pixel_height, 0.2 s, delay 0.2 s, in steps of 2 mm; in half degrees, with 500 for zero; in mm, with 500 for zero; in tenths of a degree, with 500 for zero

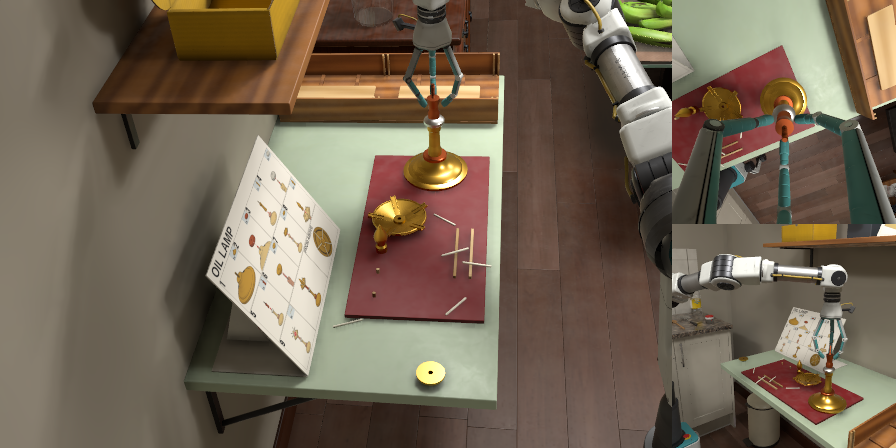R 113 1096 1679, 0 100 1, 89 0 45, 37, tips 0 -25 199, 21 12 199, -22 13 199. Base. Camera 2134, -6 65 76, 100 10 0

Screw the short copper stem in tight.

R433098519500385499501t500501500i500500500m500500500 B500500500
